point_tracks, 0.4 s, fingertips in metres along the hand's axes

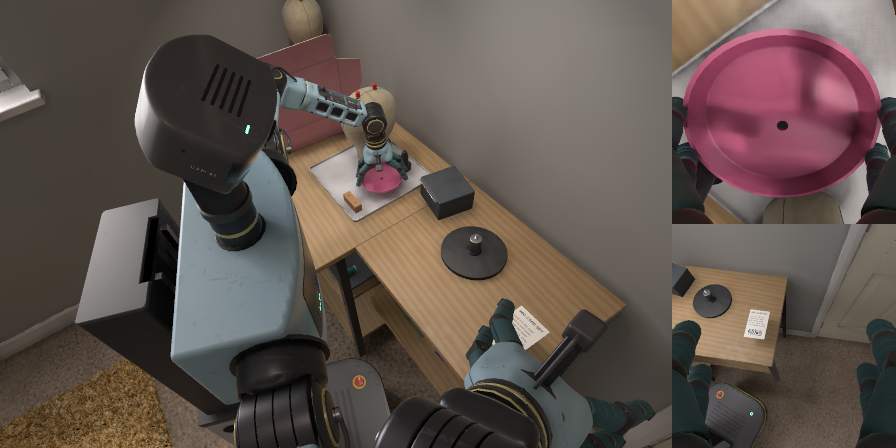R 205 136 379, 66 0 75, 63 54 -55, 112, tips 19 -66 131, 19 66 131, -19 66 131, -19 -66 131. L 140 -148 1253, 18 60 78, -98 11 15, 112, tips 19 71 128, 19 -73 127, -19 -74 127, -19 71 128. Base. Camera 934, -14 -63 -77
0: (511.2, 413.3, 0.288)
1: (493.4, 320.8, 0.415)
2: (625.3, 425.9, 0.343)
3 thumb: (0.019, -0.066, 0.131)
4 index: (0.019, 0.066, 0.131)
5 middle: (-0.019, 0.066, 0.131)
6 ring: (-0.019, -0.066, 0.131)
10: (376.1, 146.2, 1.160)
11: (359.1, 177.8, 1.263)
12: (401.5, 172.4, 1.244)
13 thumb: (0.019, 0.071, 0.128)
14 index: (0.019, -0.073, 0.127)
15 middle: (-0.019, -0.074, 0.127)
16 ring: (-0.019, 0.071, 0.128)
base: (0.000, 0.000, 0.000)

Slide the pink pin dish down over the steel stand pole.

0: (511.7, 414.7, 0.288)
1: (493.6, 321.5, 0.415)
2: (625.7, 426.9, 0.342)
10: (381.0, 141.2, 1.077)
11: (372.0, 180.8, 1.174)
12: (410.4, 156.3, 1.172)
13 thumb: (0.019, 0.064, 0.131)
14 index: (0.019, -0.064, 0.131)
15 middle: (-0.019, -0.062, 0.132)
16 ring: (-0.019, 0.062, 0.132)
